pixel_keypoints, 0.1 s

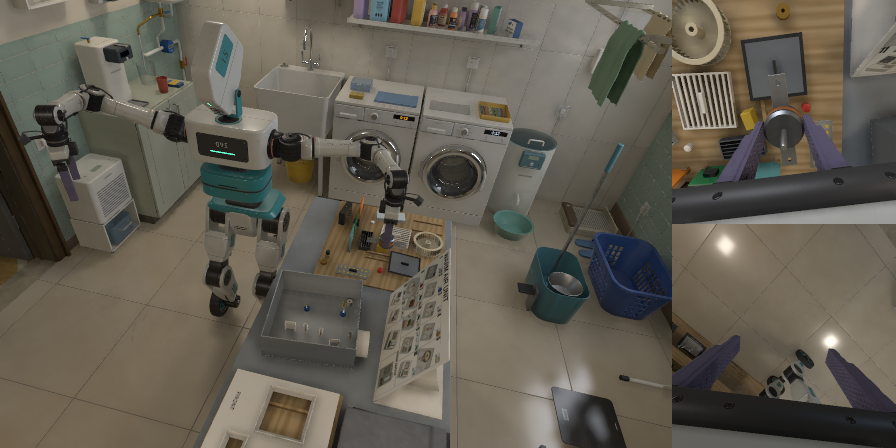R -898 -129 1430, -7 79 61, -39 -59 71, 128. L 188 55 1536, -6 78 62, -17 60 -78, 55. Base. Camera 1105, 7 -79 -61

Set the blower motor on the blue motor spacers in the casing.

R228397500239460500241426500 L545490475541537479542520474 B500500500
